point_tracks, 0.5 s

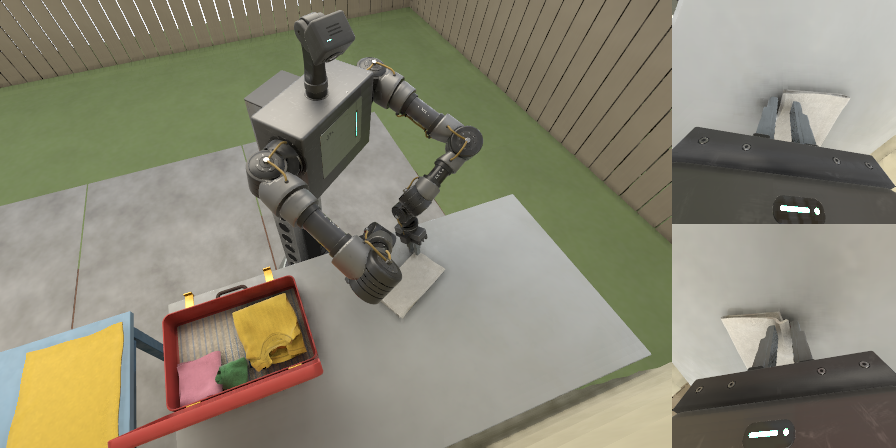R 153 235 1194, 30 73 61, -66 -31 68, 19. L 303 102 1282, 29 73 61, 66 31 -68, 19. Base. Camera 1146, -3 -57 -82
0: (369.7, 266.7, 1.120)
1: (381.6, 290.8, 1.181)
2: (373.4, 286.0, 1.207)
10: (408.6, 226.7, 1.208)
11: (417.7, 251.1, 1.268)
12: (409.3, 247.5, 1.295)
base: (0.000, 0.000, 0.000)

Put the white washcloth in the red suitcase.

0: (372.2, 265.4, 1.099)
1: (381.5, 288.5, 1.170)
2: (370.5, 281.8, 1.198)
10: (411.5, 224.6, 1.187)
11: (417.7, 248.7, 1.258)
12: (407.0, 242.9, 1.286)
